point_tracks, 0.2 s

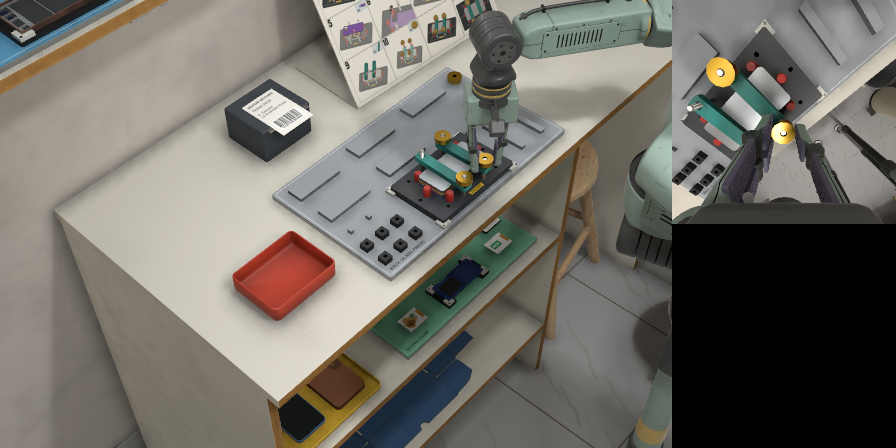R 260 -119 1664, 5 68 73, 100 -6 -2, 27. Base. Camera 2080, -5 -68 -73
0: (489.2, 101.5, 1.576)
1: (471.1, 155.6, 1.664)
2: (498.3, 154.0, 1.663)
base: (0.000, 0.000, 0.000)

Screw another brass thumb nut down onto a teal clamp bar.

0: (488.7, 101.0, 1.577)
1: (473.3, 150.8, 1.672)
2: (495.5, 157.9, 1.657)
